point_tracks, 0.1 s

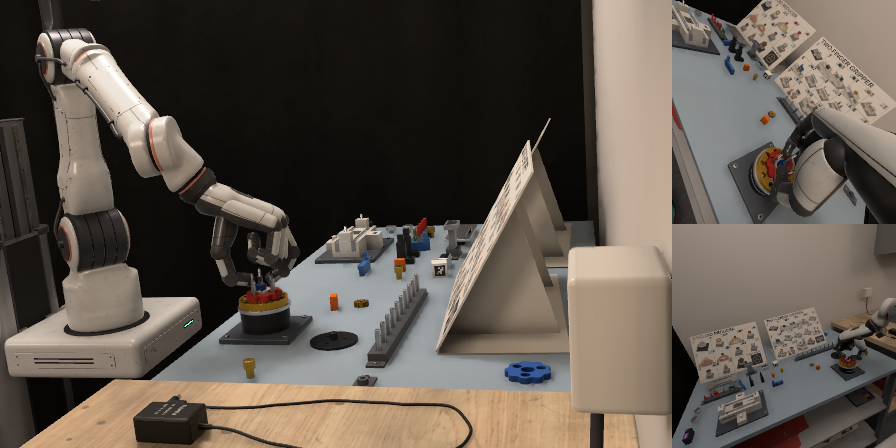R -125 105 1335, 11 97 20, 97 -16 21, 8, tips 25 46 154, 26 86 157, 9 64 89, -14 61 79, -31 59 72. Base. Camera 424, -9 -98 -19
0: (251.1, 215.8, 1.311)
1: (252.7, 286.6, 1.333)
2: (268.8, 283.8, 1.338)
3: (0.025, 0.046, 0.154)
4: (0.026, 0.086, 0.157)
5: (0.009, 0.064, 0.089)
6: (-0.014, 0.061, 0.079)
7: (-0.031, 0.059, 0.072)
base: (0.000, 0.000, 0.000)

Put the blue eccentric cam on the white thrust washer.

0: (250.6, 213.5, 1.310)
1: (252.1, 284.5, 1.332)
2: (268.4, 281.6, 1.338)
3: (0.024, 0.046, 0.154)
6: (-0.014, 0.062, 0.079)
